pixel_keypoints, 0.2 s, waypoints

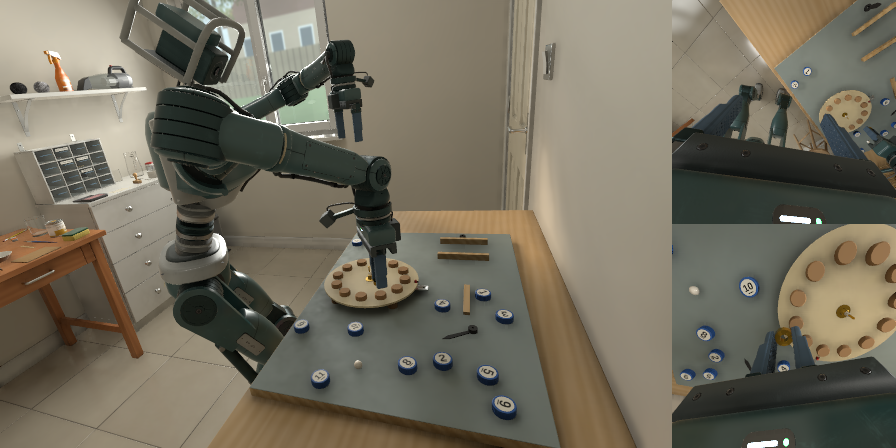R 84 105 695, 12 93 34, -16 -32 93, 22. L 38 -247 990, 13 93 36, 35 29 -89, 110. Base. Camera 453, -13 -93 -36

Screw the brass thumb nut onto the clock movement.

R530480575537562588532557555 L507299500 B500500500
